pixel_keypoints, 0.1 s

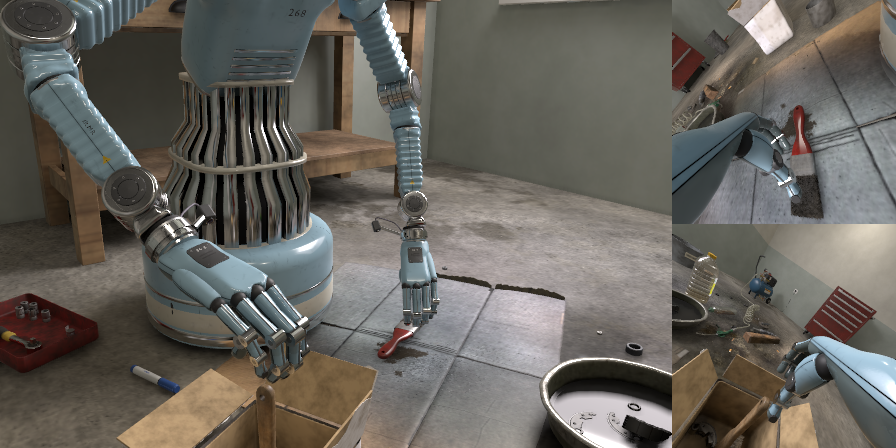R -88 155 672, 11 95 30, 80 9 -59, 62, tips 16 49 128, 25 128 128, 6 128 127, -11 129 122, -28 131 107. L 178 202 1356, 5 79 61, 1 -61 79, 67, tips 16 -44 128, 25 -128 127, 7 -128 127, -11 -130 123, -28 -129 107. Camera 682, 1 -95 -31

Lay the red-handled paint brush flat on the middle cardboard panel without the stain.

R410553500401679502453705498t500500500i500500500m500500501r500500500l500500500 L574569495567609492574645496t500495501i499506500m500504500r500504500l500501500
